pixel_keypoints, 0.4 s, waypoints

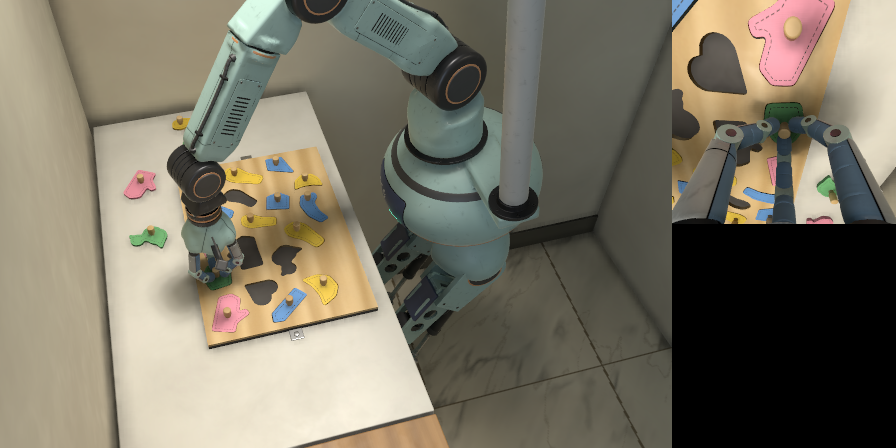R -223 85 1370, 0 67 74, -99 -10 10, 12, tips 0 -14 146, 13 7 146, -11 7 147. Base. Camera 1103, 0 -67 -74

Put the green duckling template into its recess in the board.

R367484486389553487362549488t500491500i508505500m491505500
